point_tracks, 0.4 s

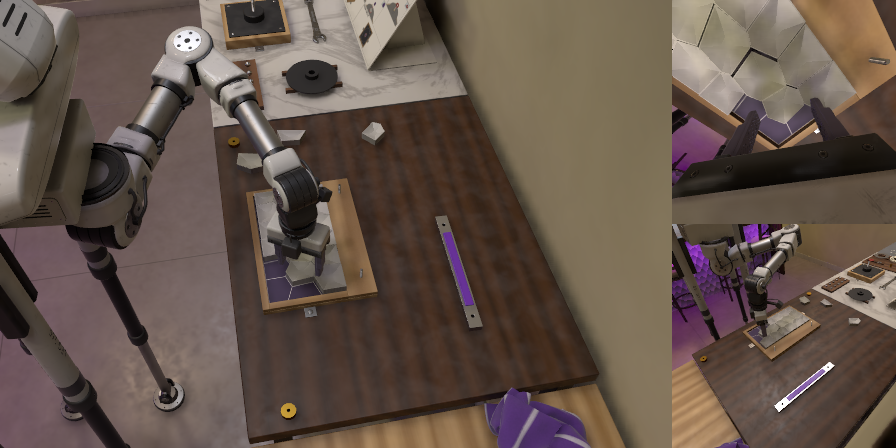R -71 79 1340, 0 62 79, 93 28 -22, 69. Base. Camera 1154, 0 -62 -78
0: (297.1, 225.6, 1.245)
1: (279.0, 255.8, 1.349)
2: (320.3, 269.0, 1.330)
base: (0.000, 0.000, 0.000)

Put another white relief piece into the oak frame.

0: (311.3, 192.5, 1.268)
1: (295.8, 220.5, 1.379)
2: (330.3, 241.6, 1.346)
